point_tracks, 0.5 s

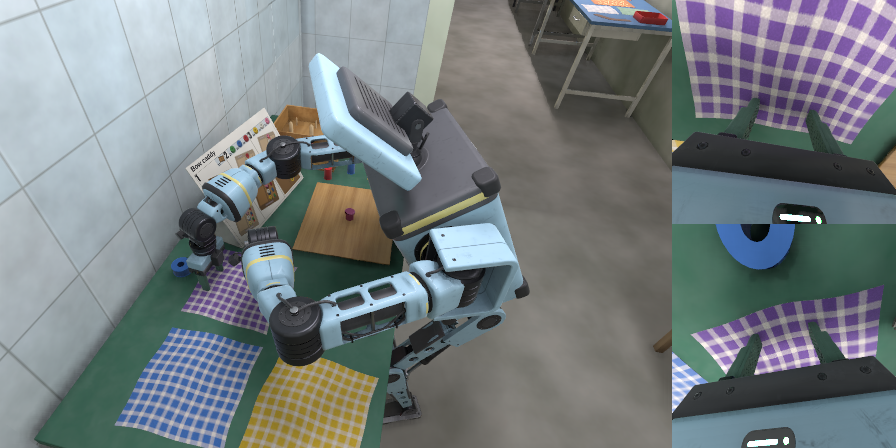R -361 155 1133, -3 74 67, 30 -64 71, 66. L -187 195 1099, -4 73 68, 28 -64 71, 66. Base. Camera 912, 3 -73 -68
0: (203.6, 247.5, 1.052)
1: (204.0, 287.1, 1.103)
2: (219.3, 265.5, 1.164)
10: (265.5, 263.8, 1.017)
11: (274.9, 280.4, 1.129)
12: (262.8, 303.8, 1.068)
base: (0.000, 0.000, 0.000)

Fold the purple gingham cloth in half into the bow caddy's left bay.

0: (203.5, 248.7, 1.054)
1: (204.7, 287.4, 1.107)
2: (219.1, 267.0, 1.164)
10: (265.6, 264.6, 1.020)
11: (274.7, 282.0, 1.130)
12: (263.3, 303.8, 1.072)
